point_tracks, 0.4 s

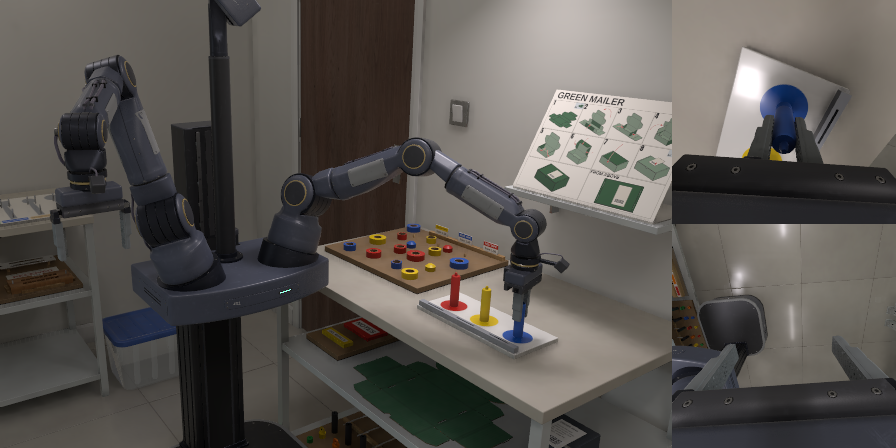R -461 46 1278, -1 95 30, -81 17 -56, 110. L 445 217 1617, -1 96 29, -63 22 -74, 23. Base. Camera 754, 1 -96 -30
0: (87.7, 185.9, 1.242)
1: (127.3, 240.7, 1.314)
2: (58.3, 253.3, 1.241)
10: (523.5, 266.3, 1.582)
11: (515.2, 315.7, 1.601)
12: (522.8, 310.0, 1.633)
base: (0.000, 0.000, 0.000)

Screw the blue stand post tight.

0: (87.6, 186.0, 1.242)
1: (127.2, 240.8, 1.314)
2: (58.3, 253.4, 1.241)
10: (523.8, 266.5, 1.582)
11: (511.2, 312.5, 1.619)
12: (526.7, 313.0, 1.618)
